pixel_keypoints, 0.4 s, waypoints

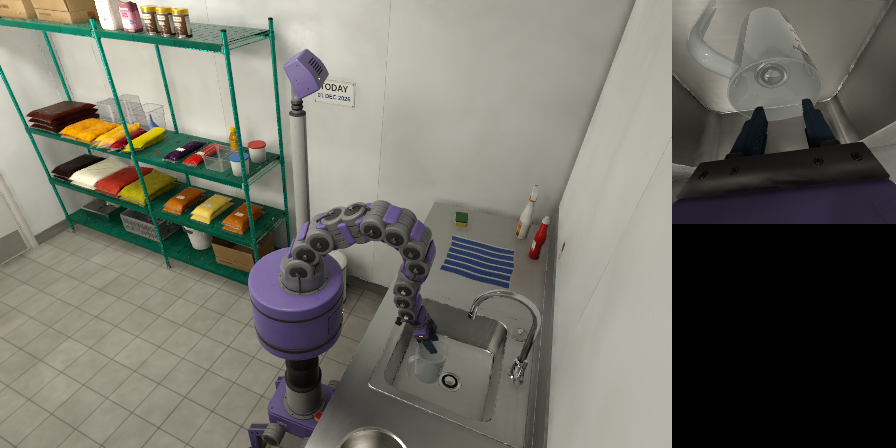R 369 456 1534, 49 76 43, 27 -60 75, 47. Base. Camera 1425, 0 -82 -57

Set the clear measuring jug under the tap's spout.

R580671467594709474591685476 B500500500
